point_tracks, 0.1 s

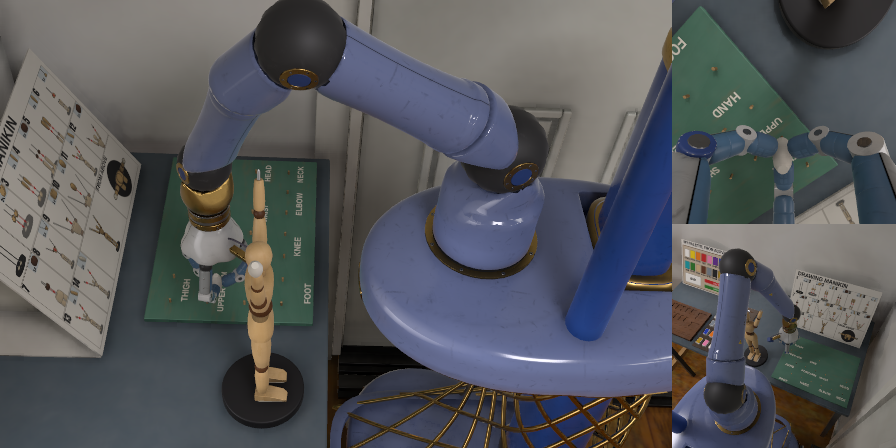R -185 98 1353, -3 72 70, -94 22 -27, 11, tips 0 -15 132, 11 6 131, -12 7 131. Base. Camera 1160, 5 -66 -75
0: (210.4, 231.4, 1.270)
1: (225.6, 283.6, 1.358)
2: (205.9, 288.6, 1.349)
3: (0.000, -0.015, 0.132)
4: (0.011, 0.006, 0.131)
5: (-0.012, 0.007, 0.131)
base: (0.000, 0.000, 0.000)

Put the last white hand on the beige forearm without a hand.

0: (190.6, 232.0, 1.256)
1: (204.6, 287.1, 1.340)
2: (191.5, 288.7, 1.337)
3: (0.000, -0.009, 0.127)
4: (0.002, 0.000, 0.125)
5: (-0.003, 0.002, 0.125)
